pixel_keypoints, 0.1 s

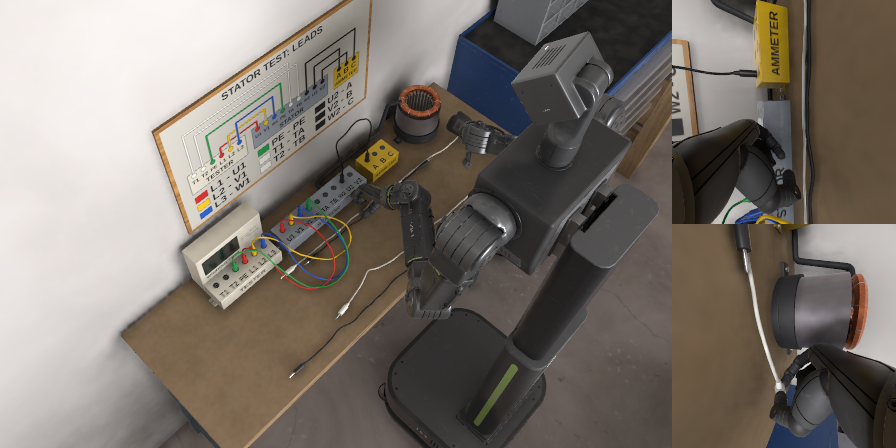R 374 -278 1947, 42 -7 90, -78 -53 33, 2, tips 14 28 91, 16 47 92, 6 37 53, -8 34 48, -18 35 43. L 55 -40 1802, -65 59 48, 36 79 -49, 8, tips 15 -24 90, 15 -54 92, 5 -37 62, -8 -34 56, -18 -33 50. Base. Camera 2383, 1 -53 -85

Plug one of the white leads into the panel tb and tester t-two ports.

R614355500627360501623357499t502516490i502486490m500500500r500500500l500500500 L549436500t500500500i500500500m500500500r500500500l500500500 B500500500
